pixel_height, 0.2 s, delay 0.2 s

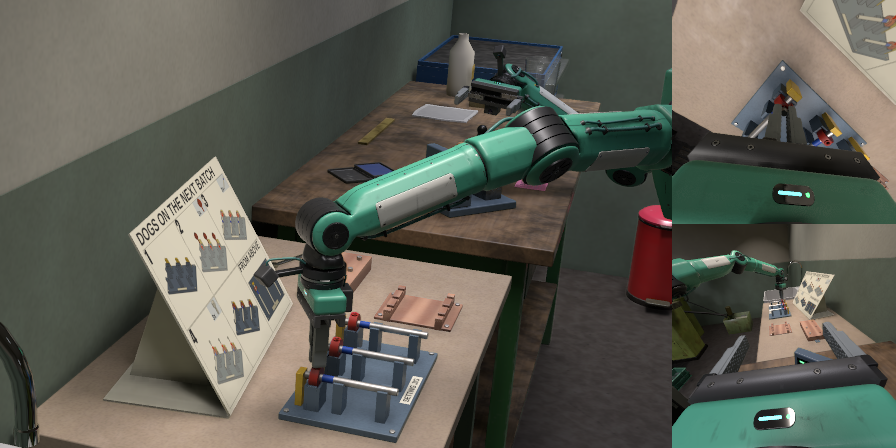R 363 516 2362, -39 7 -92, -92 -7 39, 110. L 14 717 1455, 0 100 0, -26 0 97, 9. Base. Camera 812, 2 33 94, 100 -6 0

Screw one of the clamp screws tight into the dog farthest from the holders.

R483104296500500500500 L317356094500592501497 B500500500
